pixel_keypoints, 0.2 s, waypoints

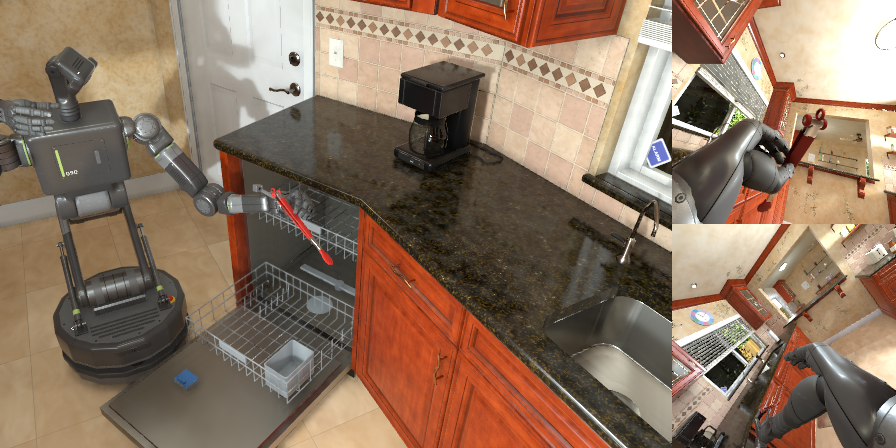R -738 -293 1400, 96 -5 29, 28 42 -86, 96, tips 15 -12 123, 21 106 124, 4 106 125, -13 107 122, -28 104 102. L -122 -27 1587, 5 60 -80, -64 63 44, 6, tips 16 -39 123, 22 -61 125, 4 -59 123, -12 -57 122, -28 -59 109. Camera 1667, 2 -83 -55

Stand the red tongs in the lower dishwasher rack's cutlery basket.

R165330500221323500213339500 L449499558453534559459531565t502472486i498524488m500509495r500500500l500500500
